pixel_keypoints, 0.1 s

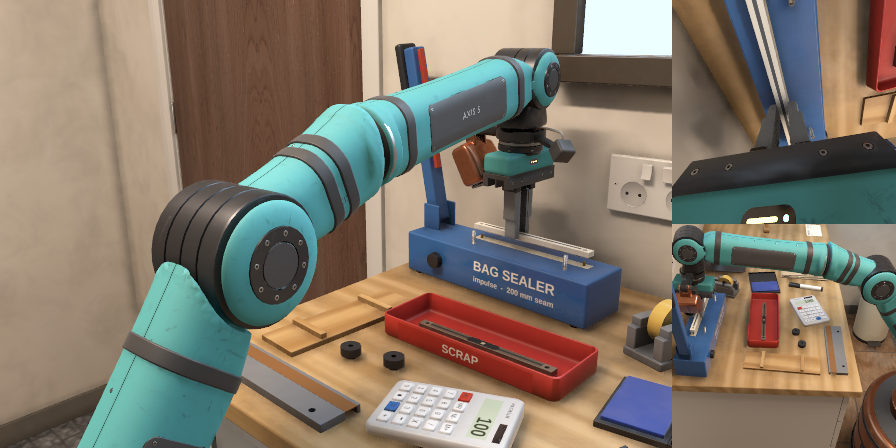R 274 8 1029, 4 96 29, -77 21 -60, 13. Base. Camera 417, -4 -96 -29

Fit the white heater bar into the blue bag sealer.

R683394500684507500673513502 B500500500
